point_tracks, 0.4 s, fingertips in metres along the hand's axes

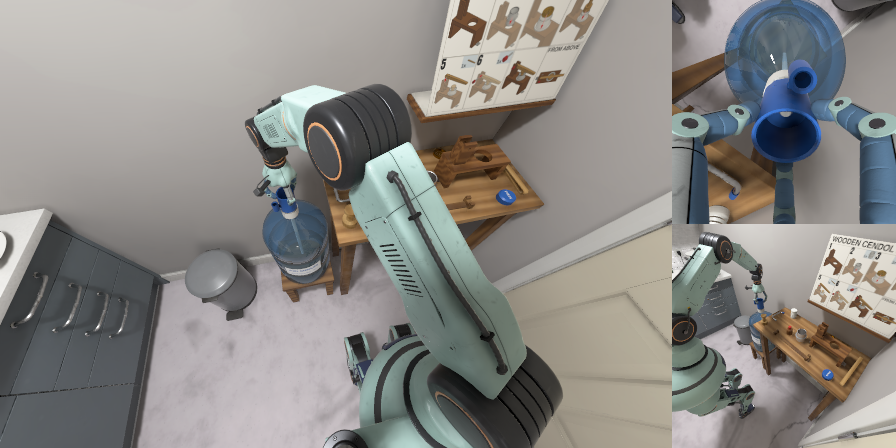R -165 -94 775, 0 51 86, -52 -73 43, 52, tips 0 -32 146, 30 18 146, -30 18 146. Base. Camera 685, 0 -51 -86
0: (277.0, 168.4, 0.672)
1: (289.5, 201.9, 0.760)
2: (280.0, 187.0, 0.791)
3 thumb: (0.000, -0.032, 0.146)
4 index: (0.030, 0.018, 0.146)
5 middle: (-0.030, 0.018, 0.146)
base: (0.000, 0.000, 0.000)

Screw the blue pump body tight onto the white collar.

0: (276.8, 169.4, 0.675)
1: (280.8, 201.7, 0.764)
2: (288.5, 188.6, 0.791)
3 thumb: (0.000, -0.025, 0.144)
4 index: (0.016, 0.012, 0.142)
5 middle: (-0.016, 0.012, 0.142)
